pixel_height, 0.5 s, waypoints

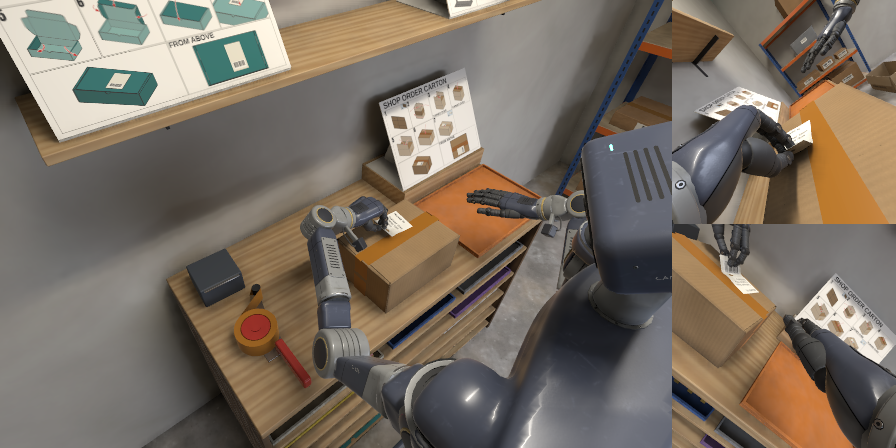R 445 780 786, -23 95 21, -72 -31 62, 29, tips 56 104 74, 27 143 97, 4 153 102, -18 144 98, -40 124 84. L 123 772 777, 39 87 32, -67 50 -55, 0, tips 14 -40 124, 24 -51 125, 6 -53 124, -10 -43 56, -22 -42 51. Base. Camera 932, 0 70 71, 100 0 0

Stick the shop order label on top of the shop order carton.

R493224153500500500499t500500500i500500501m500500500r500500500l500501499 L380224162500500500507t500505500i500494500m500494500r500500500l500500500 B500500500
